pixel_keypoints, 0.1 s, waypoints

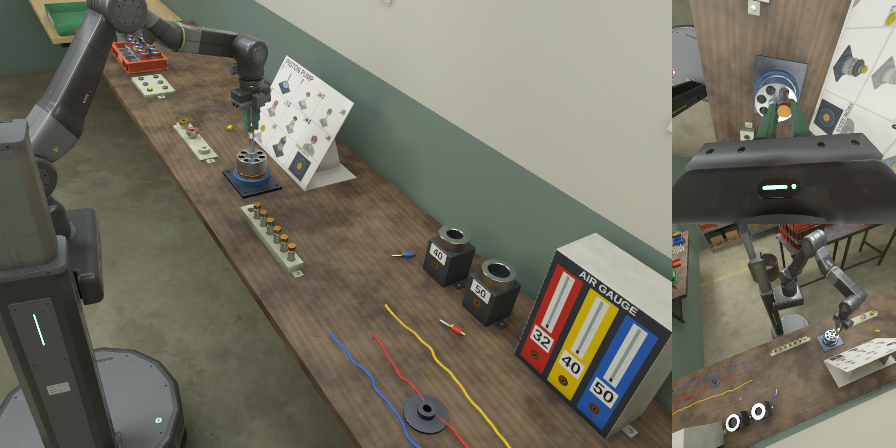R -250 -289 1628, -8 81 59, 70 -37 61, 19. Base. Camera 911, 8 -81 -58

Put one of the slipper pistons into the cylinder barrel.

R415310511413367514418365506 B500500500
